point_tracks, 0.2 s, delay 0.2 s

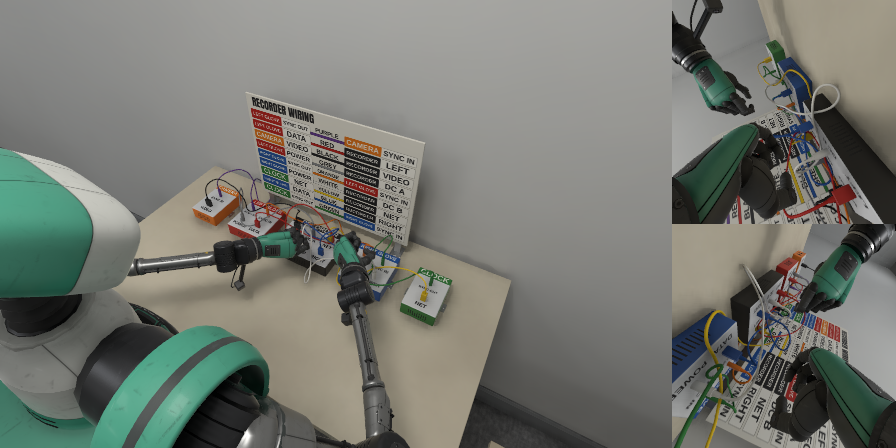R 71 57 1020, 58 -35 73, -79 -42 43, 11, tips 17 29 107, 17 66 108, 6 43 74, -10 40 66, -21 39 60. L -113 32 1100, 32 -43 85, -94 -21 25, 11, tips 16 -28 106, 18 -64 108, 7 -44 66, -10 -42 57, -22 -41 51. Base. Camera 917, -1 -71 -70
0: (335.2, 263.8, 0.932)
1: (366.8, 247.2, 1.013)
2: (357.0, 241.9, 1.026)
3: (0.017, 0.029, 0.107)
4: (0.017, 0.066, 0.108)
5: (0.006, 0.043, 0.074)
6: (-0.010, 0.040, 0.066)
7: (-0.021, 0.039, 0.060)
10: (276.3, 255.4, 0.999)
11: (290.3, 233.2, 1.104)
12: (300.3, 235.6, 1.096)
13: (0.016, -0.028, 0.106)
14: (0.018, -0.064, 0.108)
15: (0.007, -0.044, 0.066)
16: (-0.010, -0.042, 0.057)
17: (-0.022, -0.041, 0.051)
base: (0.000, 0.000, 0.000)

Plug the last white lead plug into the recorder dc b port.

0: (335.6, 263.8, 0.932)
1: (367.1, 247.2, 1.014)
2: (357.4, 242.0, 1.027)
4: (0.017, 0.065, 0.108)
10: (271.1, 239.2, 0.925)
11: (279.0, 233.9, 1.046)
12: (290.4, 235.3, 1.042)
13: (0.016, -0.028, 0.107)
14: (0.017, -0.065, 0.108)
15: (0.007, -0.044, 0.073)
16: (-0.010, -0.039, 0.064)
17: (-0.021, -0.040, 0.058)
